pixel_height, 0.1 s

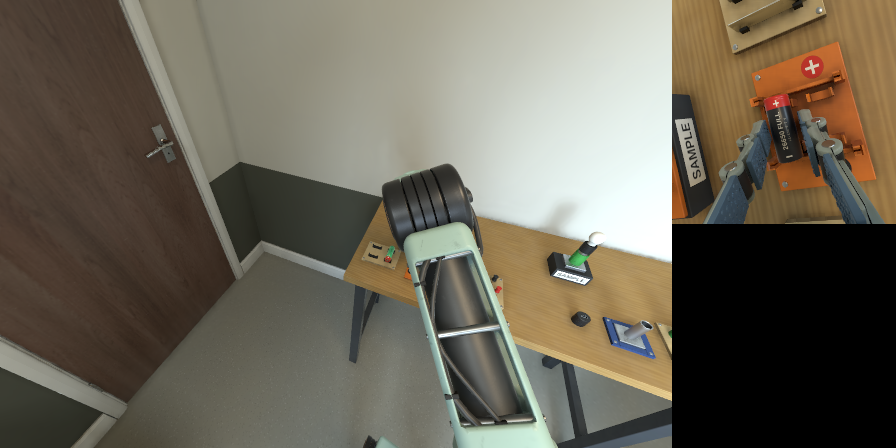R 308 657 549, 41 91 6, -40 24 -88, 33. Base. Camera 699, 0 67 74, 100 0 0

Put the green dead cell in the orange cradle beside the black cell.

R431256070499494499500
